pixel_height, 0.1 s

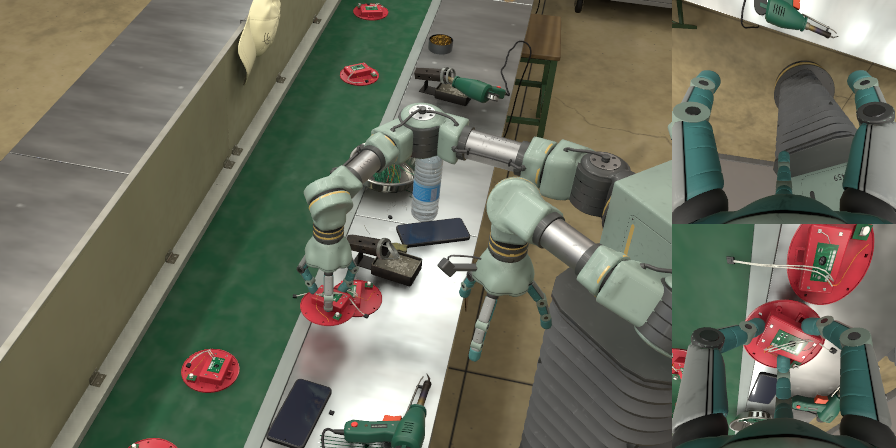R 12 1322 1418, 1 100 -2, 87 -2 -48, 49, tips 0 -32 146, 28 15 146, -29 16 146. L 281 1093 1114, 0 100 0, -50 0 86, 142, tips 0 82 147, 71 -41 147, -71 -41 147. Camera 1402, 1 63 78, 100 -2 0

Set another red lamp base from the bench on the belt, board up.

R316291080500525500485t500511496i486493496m515492494 L494320309500500500500
